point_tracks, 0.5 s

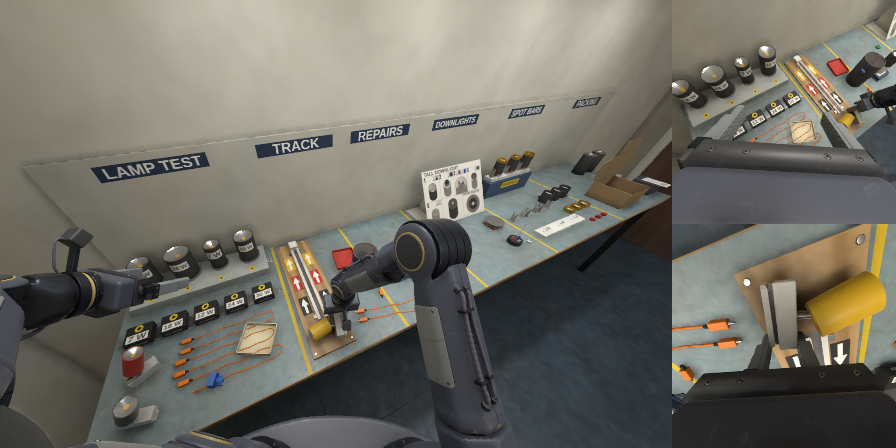R 5 315 782, -11 68 72, -98 7 -21, 34. L -381 116 481, 16 6 99, 98 13 -17, 110. Base. Camera 774, 0 -78 -63
0: (340.7, 298.1, 0.695)
1: (343.8, 312.1, 0.787)
2: (328.8, 314.3, 0.776)
10: (87.8, 289.9, 0.363)
11: (183.7, 282.4, 0.470)
12: (132.5, 272.0, 0.492)
base: (0.000, 0.000, 0.000)

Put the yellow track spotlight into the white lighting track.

0: (340.7, 299.2, 0.698)
1: (339.2, 313.7, 0.787)
2: (333.5, 314.5, 0.783)
10: (87.8, 290.0, 0.362)
11: (183.7, 282.4, 0.470)
12: (132.5, 272.0, 0.491)
